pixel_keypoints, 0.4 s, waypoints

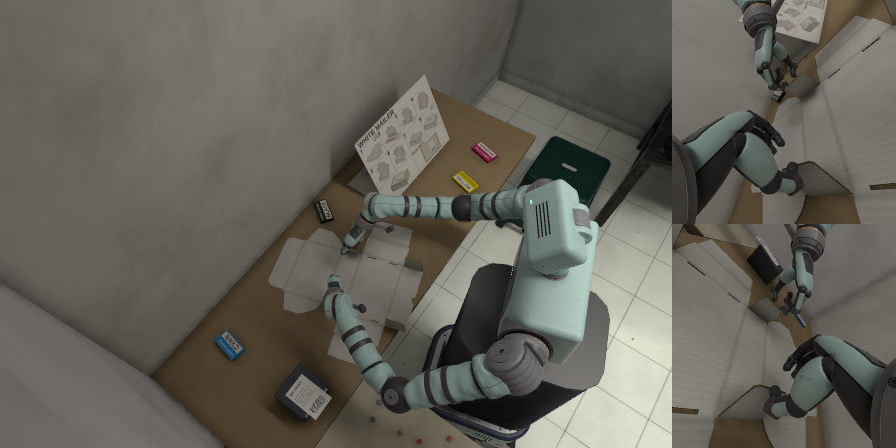R 46 90 1660, -13 52 85, -73 52 -43, 14, tips 14 18 93, 15 53 88, 5 36 62. L -8 218 1586, -8 40 91, 13 91 -39, 15, tips 13 -18 93, 15 -54 89, 5 -37 62. Base. Camera 1542, -6 -51 -86

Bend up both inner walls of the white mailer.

R540489505537516502532522505t500503498i499505503m500500500 L508616464507637467506625465t501497497i499497502m500500500 B500500500
